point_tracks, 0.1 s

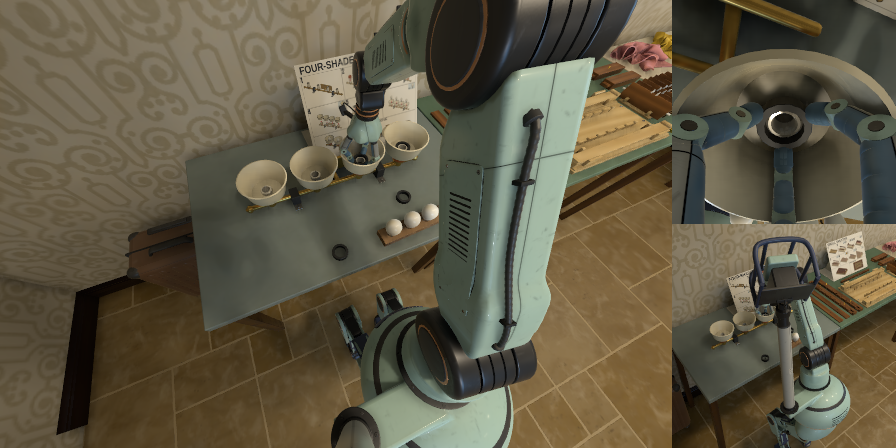R 77 -206 698, 0 48 88, 98 -16 9, 41, tips 0 -28 146, 25 14 146, -25 14 146. Base. Head -22 62. Camera 625, 0 -47 -88
0: (364.3, 123.4, 0.592)
1: (350.3, 158.2, 0.695)
2: (369.3, 155.6, 0.700)
3: (0.000, -0.028, 0.146)
4: (0.025, 0.014, 0.146)
5: (-0.025, 0.014, 0.146)
base: (0.000, 0.000, 0.000)
head: (-0.385, 1.080)

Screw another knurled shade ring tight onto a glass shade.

0: (364.2, 123.1, 0.593)
1: (352.7, 155.0, 0.701)
2: (367.1, 158.2, 0.694)
3: (0.000, -0.013, 0.140)
4: (0.006, 0.004, 0.138)
5: (-0.006, 0.003, 0.137)
